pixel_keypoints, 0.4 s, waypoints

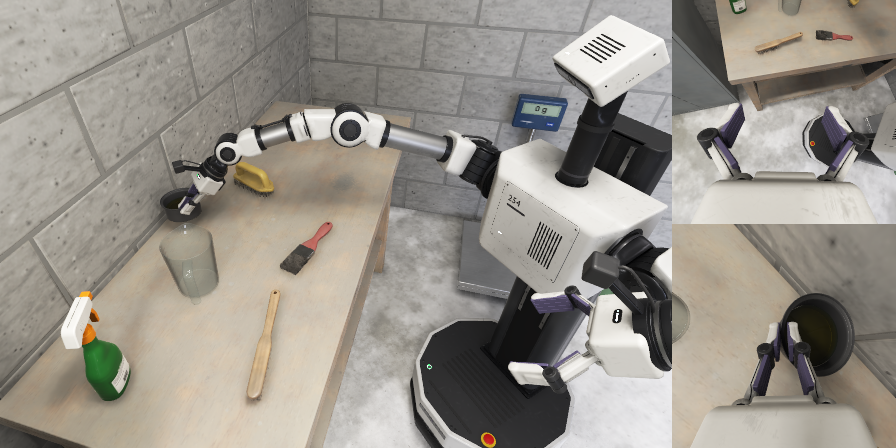R -416 -46 1162, -65 68 35, -49 -72 49, 8. L 230 136 511, -62 22 75, 52 -61 60, 96. Camera 1693, 0 -76 -65

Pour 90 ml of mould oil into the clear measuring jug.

R372419473350472476347464472 L800662500697614500674723500
